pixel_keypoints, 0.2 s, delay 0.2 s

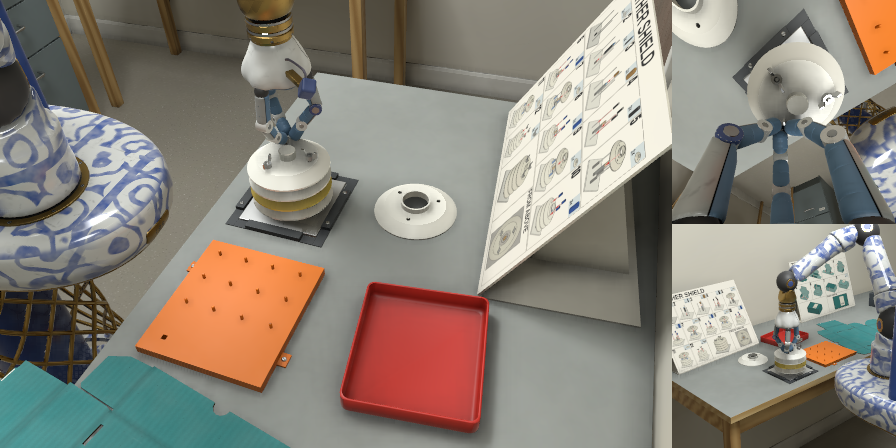R -73 -132 882, 6 72 69, -100 5 4, 6, tips 0 -12 145, 8 5 144, -11 1 144. Base. Camera 614, -6 -72 -69

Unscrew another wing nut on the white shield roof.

R437238491460359482435348501t500494502i508504503m493511503 B500500500
